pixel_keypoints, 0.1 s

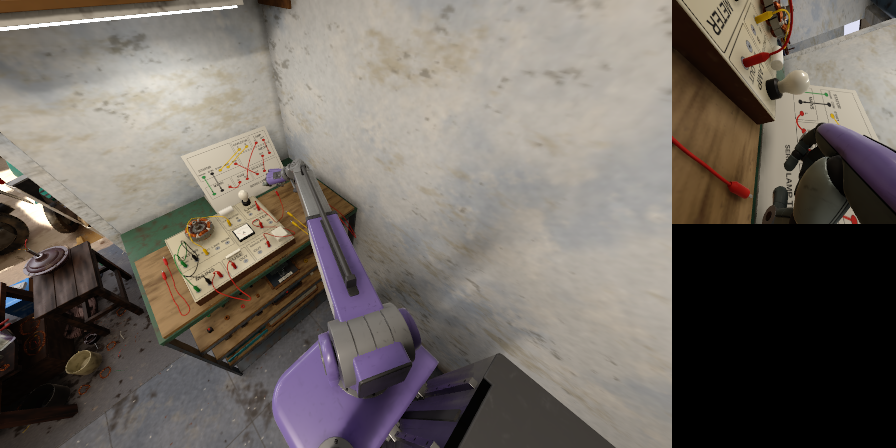R -316 -197 1145, -26 14 96, -96 5 -27, 7, tips 18 29 104, 18 66 105, 6 36 86, -9 32 79, -18 32 70. Base. Head -42 50. Camera 1673, 0 -65 -76

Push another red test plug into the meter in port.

R438436516440442513438442517t500500500i500500500m500499500r500500500l500500500 B500500500
